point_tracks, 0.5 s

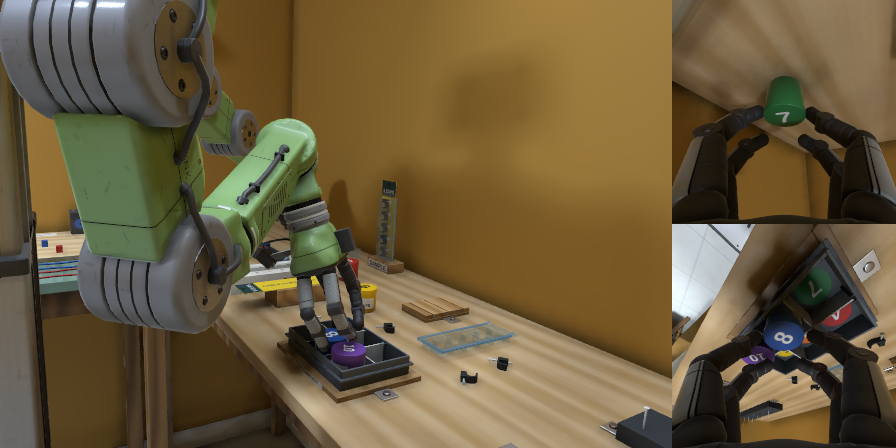R 8 146 709, 29 95 8, 27 -17 95, 50, tips 19 -33 147, 18 34 147, -18 22 145, -18 -21 145. L -114 -6 1523, 3 73 68, -99 -5 9, 44, tips 18 30 147, 18 -30 147, -18 -26 146, -18 26 146. Base. Camera 333, 4 -98 -19
0: (315.4, 245.9, 0.699)
1: (333.8, 337.5, 0.676)
2: (347.0, 319.2, 0.742)
3: (0.019, -0.033, 0.147)
4: (0.018, 0.034, 0.147)
5: (-0.018, 0.022, 0.145)
6: (-0.018, -0.021, 0.145)
10: (293.3, 189.6, 1.441)
11: (286.1, 220.4, 1.526)
12: (307.2, 221.4, 1.520)
13: (0.018, 0.030, 0.147)
14: (0.018, -0.030, 0.147)
15: (-0.018, -0.026, 0.146)
16: (-0.018, 0.026, 0.146)
base: (0.000, 0.000, 0.000)

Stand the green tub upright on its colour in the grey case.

0: (337.5, 216.3, 0.704)
1: (361.2, 305.7, 0.686)
2: (362.0, 287.9, 0.761)
3: (0.019, -0.036, 0.146)
4: (0.018, 0.036, 0.147)
5: (-0.018, 0.036, 0.147)
6: (-0.018, -0.035, 0.146)
10: (294.0, 174.2, 1.423)
11: (290.0, 206.6, 1.506)
12: (304.8, 207.5, 1.501)
13: (0.018, 0.006, 0.139)
14: (0.018, 0.002, 0.135)
15: (-0.018, 0.001, 0.137)
16: (-0.018, -0.002, 0.137)
